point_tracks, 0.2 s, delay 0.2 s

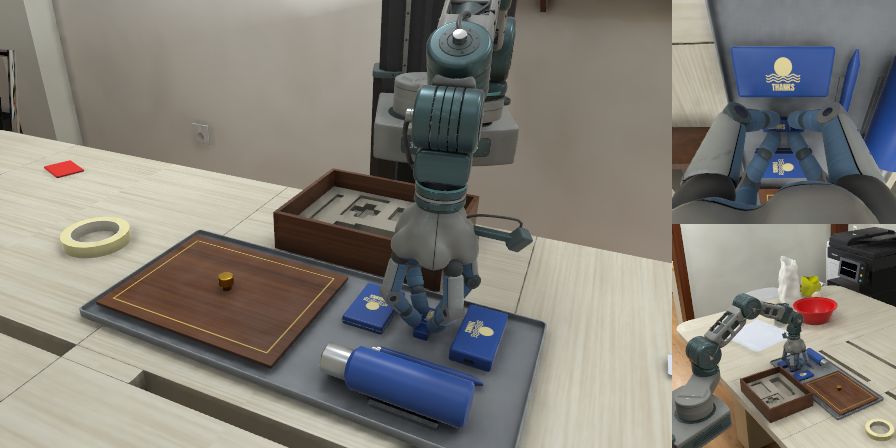R 121 117 721, -1 89 46, -95 14 -29, 21, tips 0 -20 156, 20 0 155, 0 19 156, -19 0 155. Base. Camera 465, 1 -89 -46
0: (435.3, 231.3, 0.665)
1: (440.8, 308.8, 0.726)
2: (412.9, 314.6, 0.715)
3: (0.000, -0.020, 0.156)
4: (0.020, 0.000, 0.155)
5: (0.000, 0.019, 0.156)
6: (-0.019, 0.000, 0.155)
base: (0.000, 0.000, 0.000)

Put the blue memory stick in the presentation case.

0: (435.0, 221.8, 0.662)
1: (435.5, 301.3, 0.721)
2: (417.8, 305.0, 0.714)
3: (0.000, -0.015, 0.153)
4: (0.009, 0.000, 0.150)
5: (0.000, 0.010, 0.151)
6: (-0.009, 0.000, 0.150)
